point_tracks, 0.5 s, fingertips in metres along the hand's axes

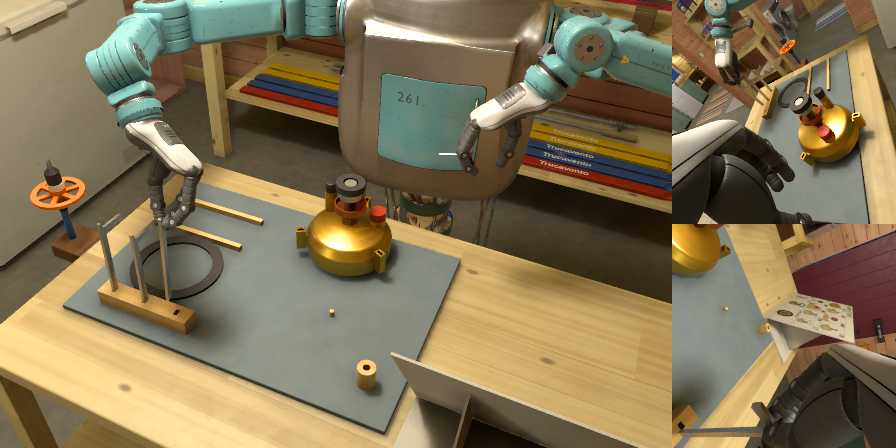R -240 -7 916, -21 95 23, 91 27 -31, 0, tips 14 35 124, 21 49 125, 4 53 125. L 238 -98 1014, -1 77 64, 98 -13 18, 34, tips 15 -22 124, 21 -71 125, 4 -72 125. Base. Camera 792, 1 -77 -64
0: (179.6, 135.3, 0.889)
1: (161.1, 215.9, 0.919)
2: (172.9, 219.7, 0.913)
3 thumb: (0.014, 0.035, 0.124)
4 index: (0.021, 0.049, 0.125)
5 middle: (0.004, 0.053, 0.125)
10: (498.7, 92.7, 0.938)
11: (501.4, 159.1, 1.019)
12: (469.4, 162.9, 1.010)
13 thumb: (0.015, -0.022, 0.124)
14 index: (0.021, -0.071, 0.125)
15 middle: (0.004, -0.072, 0.125)
base: (0.000, 0.000, 0.000)

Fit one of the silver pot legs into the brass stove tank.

0: (194.4, 127.2, 0.891)
1: (177.9, 208.9, 0.920)
2: (190.2, 212.0, 0.915)
3 thumb: (0.017, 0.052, 0.119)
4 index: (0.020, 0.039, 0.121)
5 middle: (0.005, 0.049, 0.122)
